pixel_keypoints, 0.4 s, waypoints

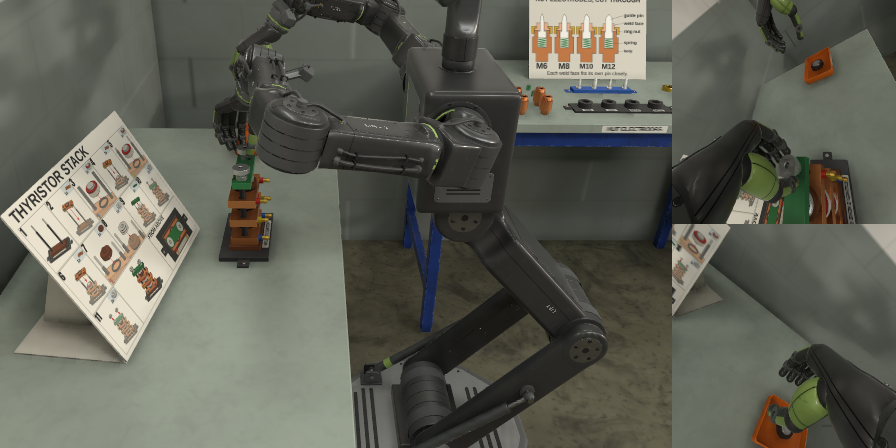R -193 -341 1598, -1 86 50, -100 1 -4, 42, tips 15 18 124, 21 75 125, 4 75 125, -13 76 121, -27 78 109. L -185 -158 1361, -7 87 48, 53 44 -73, 28, tips 15 -25 125, 21 -70 126, 4 -66 126, -12 -60 122, -28 -63 109. Base. Camera 755, 2 -86 -51

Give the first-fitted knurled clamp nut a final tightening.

R416211500433286500404286500t500500500i500500500m500500500r500500500l500500499 L409299500412388505406380496t504462483i499525492m501513495r500501500l500502500 B500500500
